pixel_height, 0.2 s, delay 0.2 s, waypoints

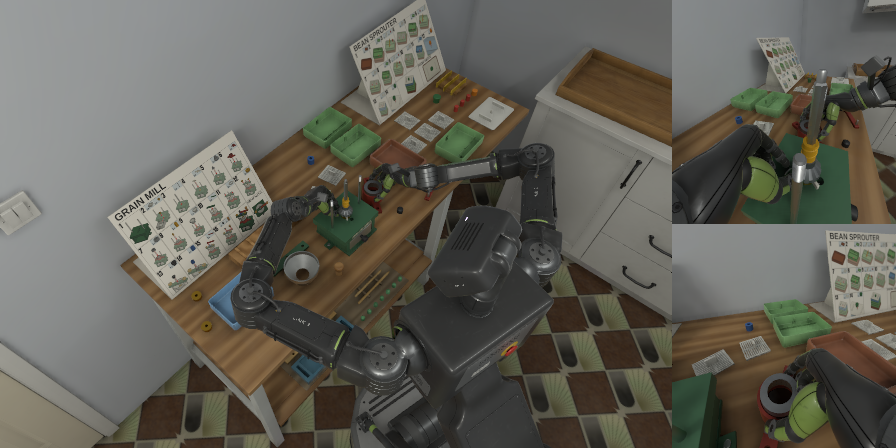R 107 1249 1040, -57 81 -11, -19 0 98, 43, tips 14 7 124, 15 85 125, 7 45 63, -10 43 56, -22 42 51. L -15 1192 913, 59 81 4, -2 7 -100, 3, tips 16 -34 124, 16 -60 125, 6 -44 74, -10 -40 66, -22 -39 60. Base. Camera 1287, -1 81 59, 100 1 0

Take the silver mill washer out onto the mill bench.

R373188039500500500485t503528497i502472496m500500500r500500500l501499501 L335209092500500500497t499493500i501508500m500500499r500500500l500500501 B500500499
